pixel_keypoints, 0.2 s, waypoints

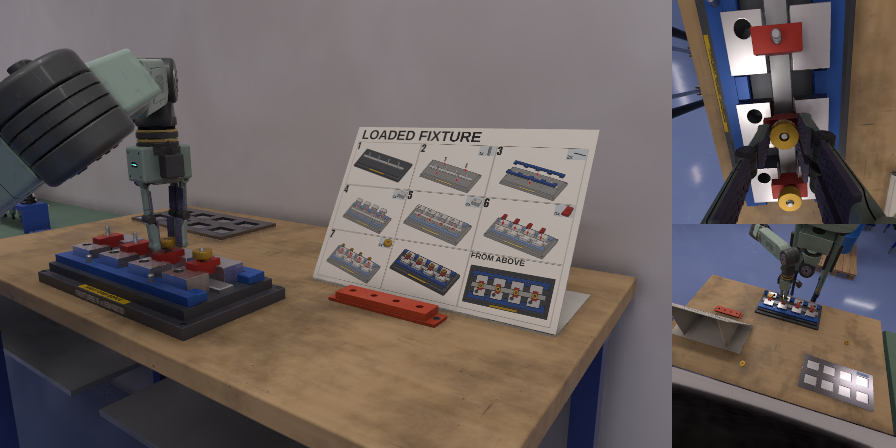R -277 20 861, 1 98 22, 68 -17 72, 28. Base. Camera 1164, -2 -98 -22

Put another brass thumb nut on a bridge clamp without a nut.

R324408503324518519337517487
